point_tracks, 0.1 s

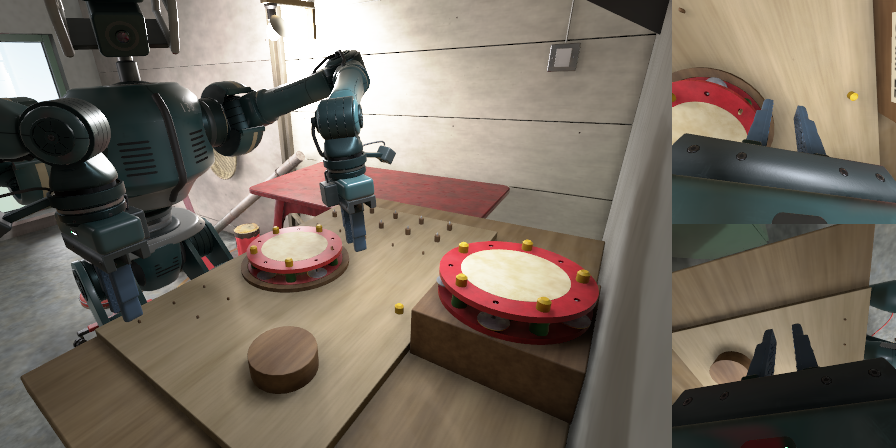R -258 99 449, 5 92 39, -80 -20 57, 22. L 34 28 645, 14 91 39, 33 33 -88, 28. Base. Camera 376, -5 -92 -40
0: (93.9, 212.8, 0.401)
1: (132.0, 309.8, 0.437)
2: (115.9, 298.6, 0.460)
10: (345.7, 173.2, 0.598)
11: (359.9, 244.0, 0.624)
12: (349.7, 233.9, 0.666)
base: (0.000, 0.000, 0.000)

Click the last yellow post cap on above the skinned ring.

0: (93.8, 213.0, 0.401)
1: (131.9, 310.0, 0.437)
2: (115.9, 298.7, 0.460)
10: (356.9, 180.0, 0.565)
11: (371.5, 255.0, 0.588)
12: (364.5, 242.9, 0.632)
